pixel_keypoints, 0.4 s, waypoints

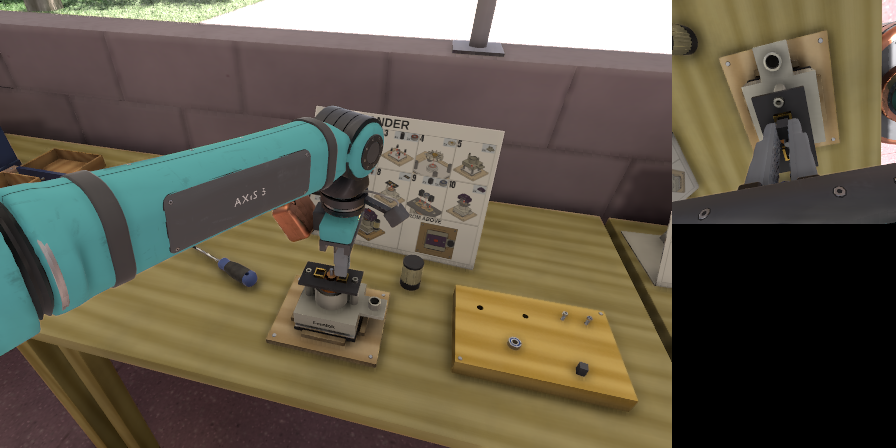R 11 70 656, -1 80 60, -25 58 -78, 11. Camera 1434, 1 -80 -60

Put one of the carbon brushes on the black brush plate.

R507480509506559501504571514
